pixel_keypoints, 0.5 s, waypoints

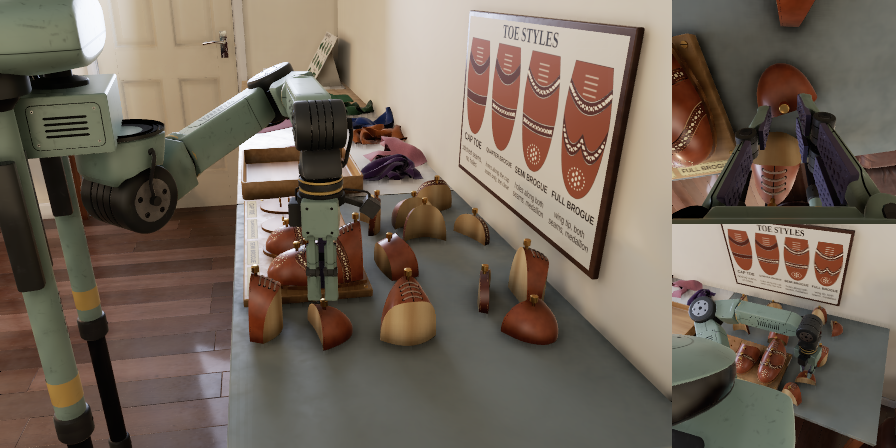R -19 90 871, 2 92 39, -4 39 -92, 26. Base. Camera 1312, -1 -92 -39

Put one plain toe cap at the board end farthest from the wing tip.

R485498510 B500500500
